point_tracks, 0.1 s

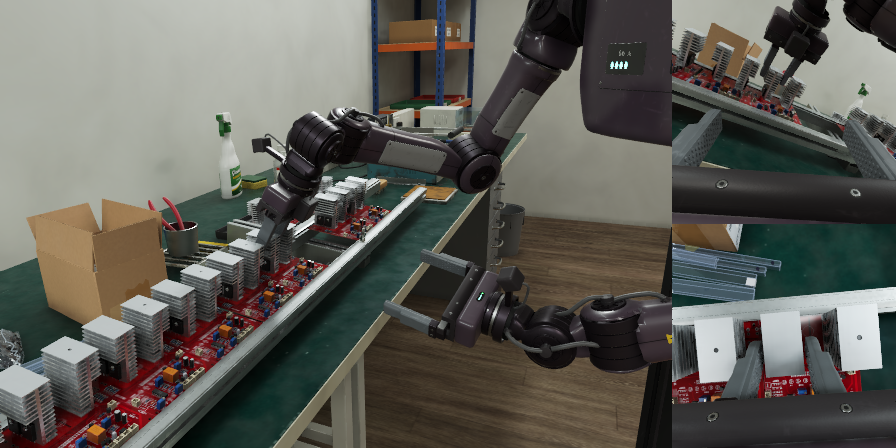R -118 30 910, -42 78 47, 41 -29 86, 37. L 113 87 792, -84 -30 46, 54 -58 61, 110. Camera 428, -4 -95 -31
0: (293.9, 184.4, 0.853)
1: (258.1, 245.9, 0.885)
2: (275.4, 235.3, 0.934)
10: (487.3, 310.7, 0.737)
11: (428.7, 254.4, 0.832)
12: (389.6, 310.3, 0.752)

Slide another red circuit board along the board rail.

0: (293.6, 184.2, 0.853)
1: (256.9, 246.4, 0.882)
2: (276.1, 234.4, 0.937)
10: (487.3, 310.8, 0.737)
11: (428.7, 254.5, 0.831)
12: (389.6, 310.4, 0.752)
